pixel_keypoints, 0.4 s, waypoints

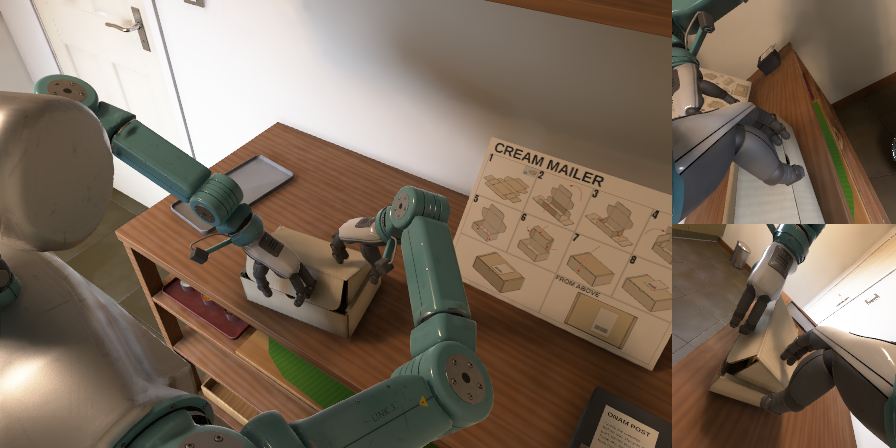R 40 80 963, 1 71 70, -75 -46 47, 63, tips 15 8 125, 20 85 125, 4 86 125. L -97 132 965, 3 74 68, -95 -18 24, 46, tips 15 -16 125, 21 -77 125, 3 -78 125. Base. Camera 847, -3 -74 -68

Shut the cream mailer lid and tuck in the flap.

R519518522539603517501571517t500499500i503501501m500501500 L415526471410592473440602474t500500499i500500500m501501500 B500500500
